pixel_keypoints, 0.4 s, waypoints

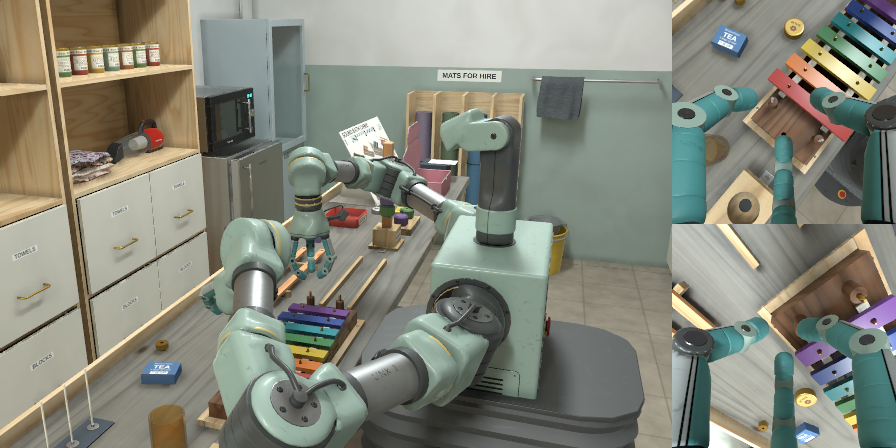R -55 106 1472, 3 95 32, 6 32 -95, 28, tips 0 -23 146, 19 10 145, -19 11 145. L -158 146 1063, -22 48 85, 66 -57 49, 50, tips 0 33 147, 28 -17 146, -28 -17 147. Base. Camera 665, -1 -95 -30

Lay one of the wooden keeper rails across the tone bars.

R469472574463538569476547574t500498501i503502502m498501501 L412592502422614503389658501t500500500i500500500m500500500 B500500500
